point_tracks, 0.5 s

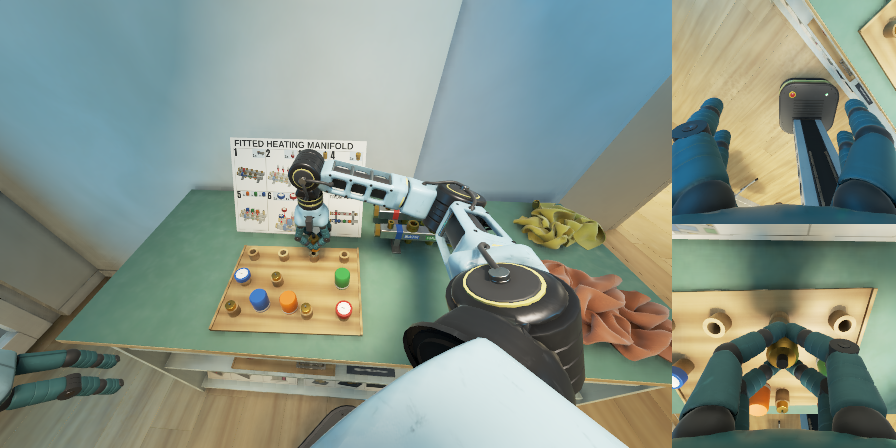R -59 47 618, 0 72 69, 100 3 -3, 0, tips 20 -4 129, 19 7 129, -19 5 129, -19 -7 129. L -347 225 261, 0 72 69, 75 -46 48, 112, tips 19 66 131, 19 -66 131, -19 -66 131, -19 66 131. Base. Head -41 44. Camera 551, 0 -72 -69
0: (310.3, 206.4, 0.535)
1: (310.0, 239.8, 0.619)
2: (317.2, 240.1, 0.618)
3: (0.020, -0.004, 0.129)
4: (0.019, 0.007, 0.129)
5: (-0.019, 0.005, 0.129)
6: (-0.019, -0.007, 0.129)
10: (-100.8, 396.3, 0.178)
11: (107.4, 372.1, 0.292)
12: (-51.4, 471.4, 0.230)
13: (0.019, 0.066, 0.131)
14: (0.019, -0.066, 0.131)
15: (-0.019, -0.066, 0.131)
16: (-0.019, 0.066, 0.131)
base: (0.000, 0.000, 0.000)
head: (-0.720, 0.762)

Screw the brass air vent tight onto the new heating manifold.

0: (357.3, 183.9, 0.494)
1: (350.5, 223.6, 0.576)
2: (358.1, 222.7, 0.579)
3: (0.018, 0.017, 0.116)
4: (0.019, -0.026, 0.105)
5: (-0.019, -0.027, 0.105)
6: (-0.019, 0.025, 0.106)
10: (-101.1, 396.9, 0.178)
11: (107.6, 372.2, 0.292)
12: (-51.5, 471.8, 0.229)
